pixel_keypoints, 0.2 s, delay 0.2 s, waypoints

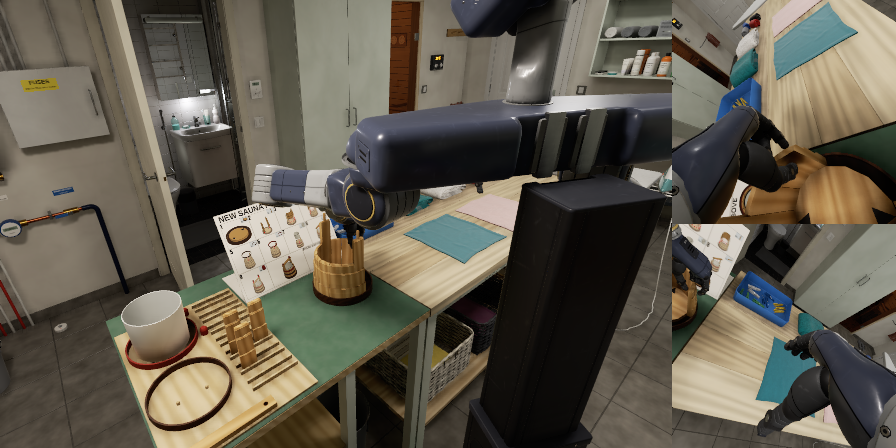R 396 -123 1137, 4 89 45, -49 -37 79, 96, tips 15 -12 123, 21 106 124, 4 106 125, -13 107 122, -28 104 102. L 69 65 1274, 6 89 46, -60 40 -69, 11, tips 15 -28 124, 15 -66 125, 6 -43 66, -10 -41 59, -22 -41 53. Base. Camera 1645, -4 -89 -45

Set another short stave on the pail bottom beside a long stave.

R631381500t500500500 L518476496515526494522520499t500502500i500499500m500501505r500501506l500500504 B500500500
